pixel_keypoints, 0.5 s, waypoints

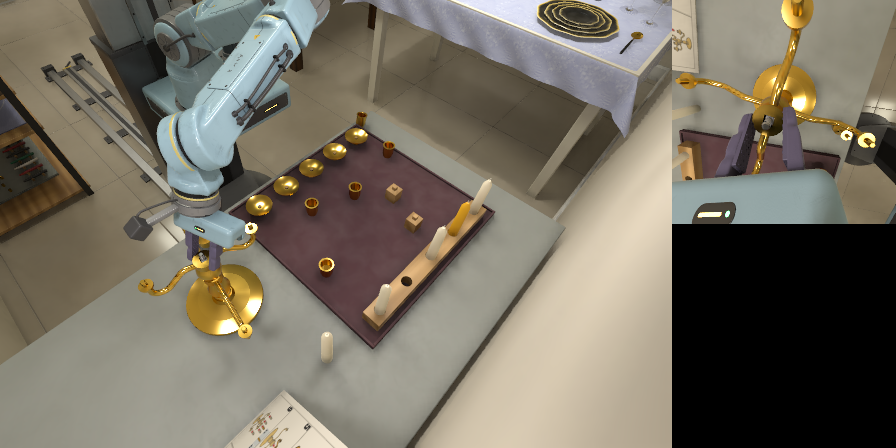R -230 48 595, -21 84 50, -90 -36 23, 32. Camera 684, 2 -58 -82

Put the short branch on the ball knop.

R361446501376553498343531503
